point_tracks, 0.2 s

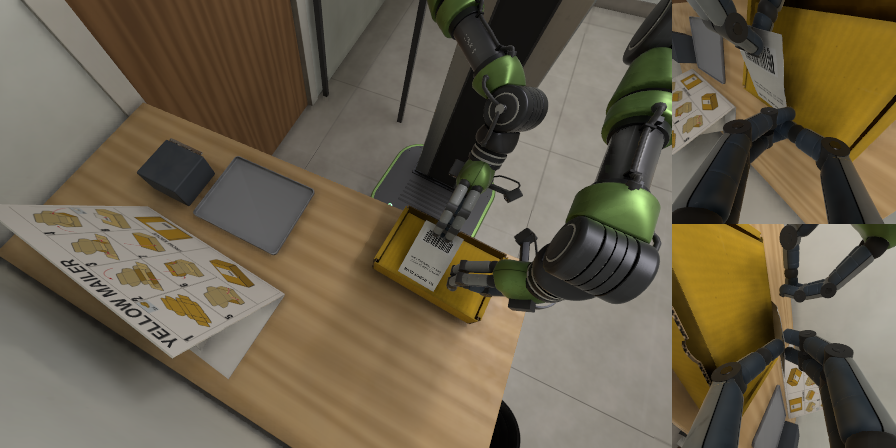R 204 14 582, -49 87 -1, -22 -13 -97, 0, tips 0 -8 145, 12 7 147, -12 5 147. L 213 101 553, -55 13 82, 76 49 43, 0, tips 0 -2 141, 12 3 143, -12 1 143. Base. Camera 670, -5 -41 -91
0: (474.8, 174.8, 0.583)
1: (443.0, 231.2, 0.592)
2: (444.3, 230.1, 0.573)
3: (0.000, -0.008, 0.145)
4: (0.012, 0.007, 0.147)
5: (-0.012, 0.005, 0.147)
10: (525.9, 281.7, 0.454)
11: (457.8, 282.0, 0.557)
12: (451.2, 277.4, 0.549)
13: (0.000, -0.002, 0.141)
14: (0.012, 0.003, 0.143)
15: (-0.012, 0.001, 0.143)
base: (0.000, 0.000, 0.000)

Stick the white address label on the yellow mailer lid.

0: (473.6, 175.6, 0.579)
1: (441.8, 232.0, 0.608)
2: (442.2, 232.6, 0.589)
3: (0.000, -0.004, 0.144)
4: (0.012, 0.003, 0.145)
5: (-0.012, 0.002, 0.146)
10: (509.2, 277.1, 0.465)
11: (445.4, 278.3, 0.568)
12: (438.7, 273.8, 0.559)
13: (0.000, -0.023, 0.125)
14: (0.012, 0.021, 0.132)
15: (-0.012, 0.018, 0.132)
